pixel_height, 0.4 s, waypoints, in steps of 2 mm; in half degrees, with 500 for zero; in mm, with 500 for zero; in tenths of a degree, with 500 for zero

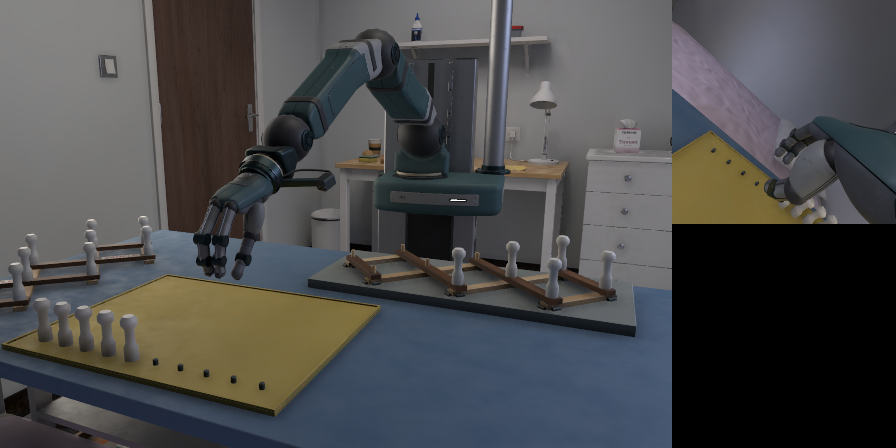R -145 220 723, -16 94 -31, -43 -35 -83, 33, tips 15 23 124, 24 71 126, 6 71 125. Base. Camera 1127, 0 22 98, 100 1 0

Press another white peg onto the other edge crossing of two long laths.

R130282446494513504501t500500500i500501500m500500500 B500500500
